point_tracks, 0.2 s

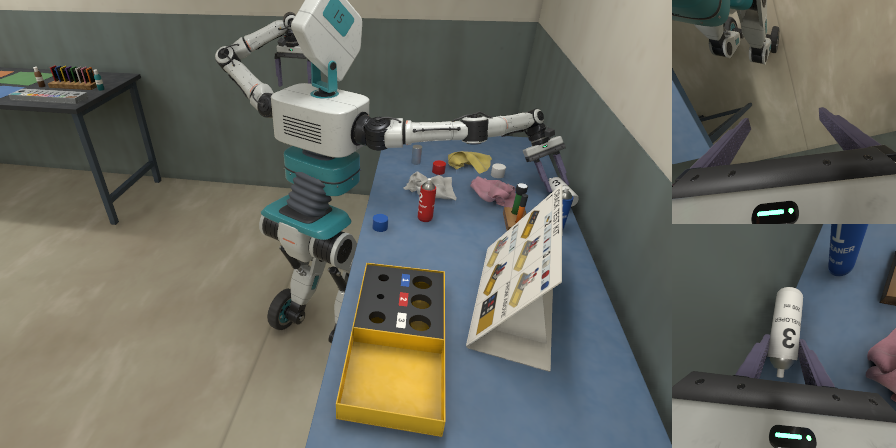R 805 -140 1659, 38 92 7, -92 37 15, 51. L -179 -611 1998, 1 82 57, -96 -16 25, 128. Base. Camera 888, -1 -82 -57
0: (544.7, 153.8, 1.651)
1: (566.0, 180.8, 1.654)
2: (546.6, 188.3, 1.665)
10: (292.3, 55.2, 1.930)
11: (278.6, 82.1, 2.017)
12: (310.1, 84.8, 1.980)
base: (0.000, 0.000, 0.000)

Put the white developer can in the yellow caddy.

0: (542.7, 149.4, 1.647)
1: (562.7, 177.0, 1.650)
2: (545.9, 183.5, 1.660)
10: (292.2, 55.3, 1.930)
11: (278.5, 82.2, 2.017)
12: (310.0, 84.9, 1.980)
